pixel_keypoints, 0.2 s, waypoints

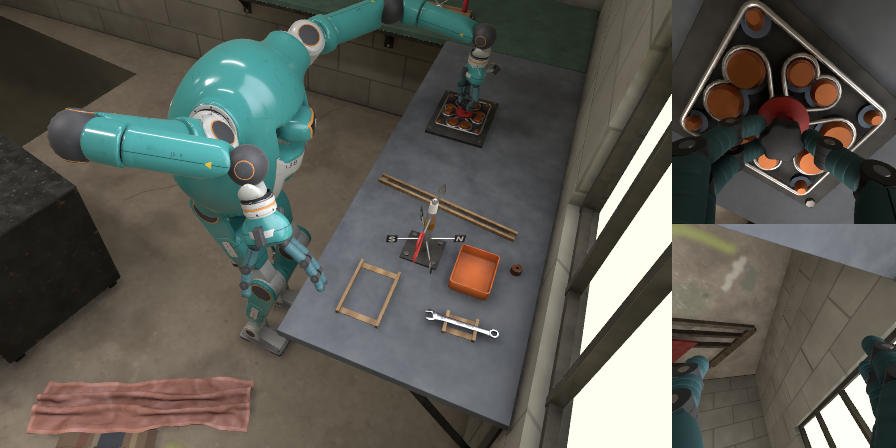R -99 114 962, 22 91 34, 96 -14 -24, 126, tips 0 -75 146, 12 74 147, -12 74 147. L 429 -397 1701, -3 66 75, 18 74 -65, 29, tips 0 23 145, 12 -23 146, -12 -23 146. Base. Camera 1075, 2 -66 -75

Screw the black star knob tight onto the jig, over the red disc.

R429502500m500500500 L637270500628323503629314497t500479492i500516495m500516495
